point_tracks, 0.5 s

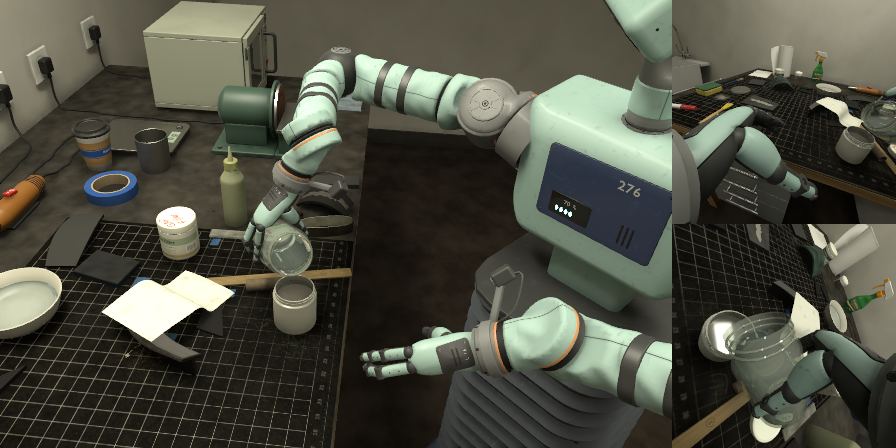R -95 33 920, 12 66 74, -88 42 -24, 77, tips 13 -6 105, 17 87 105, 4 81 106. L 83 161 717, -43 10 90, 85 -29 44, 81, tips 13 10 103, 18 -89 104, 4 -89 105. Camera 687, 3 -81 -59
0: (264.0, 192.6, 0.831)
1: (304.5, 230.2, 0.932)
2: (253.2, 254.7, 0.909)
3: (0.013, -0.006, 0.105)
4: (0.017, 0.087, 0.105)
5: (0.004, 0.081, 0.106)
10: (454.9, 356.0, 0.609)
11: (427.5, 330.6, 0.739)
12: (366.5, 360.3, 0.695)
13: (0.013, 0.010, 0.103)
14: (0.018, -0.089, 0.104)
15: (0.004, -0.089, 0.105)

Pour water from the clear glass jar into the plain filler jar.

0: (264.1, 191.6, 0.830)
1: (300.8, 231.2, 0.929)
2: (257.3, 251.9, 0.909)
3: (0.014, 0.019, 0.107)
4: (0.017, 0.075, 0.108)
5: (0.004, 0.069, 0.105)
10: (455.1, 355.9, 0.609)
11: (427.5, 330.7, 0.739)
12: (366.9, 360.2, 0.695)
13: (0.013, 0.011, 0.103)
14: (0.018, -0.089, 0.105)
